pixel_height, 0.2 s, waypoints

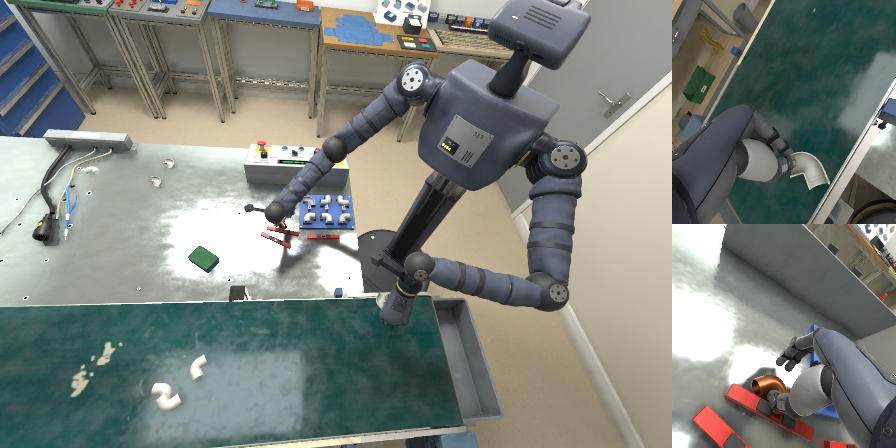R -105 986 661, 1 100 0, 14 0 99, 34, tips 15 23 124, 23 71 126, 6 71 126, -10 40 66, -21 39 59. L 250 816 247, 10 97 20, 38 -22 90, 0, tips 15 -37 125, 17 -50 125, 7 -44 71, -10 -40 63, -22 -39 57. Base. Camera 1011, 11 83 55, 99 -13 0

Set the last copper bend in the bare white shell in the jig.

R280219022500500500499t500500500m500500500r500500500l500500500 L384310196t500496499i500501500m500500500r500500500l500500500 B500500500
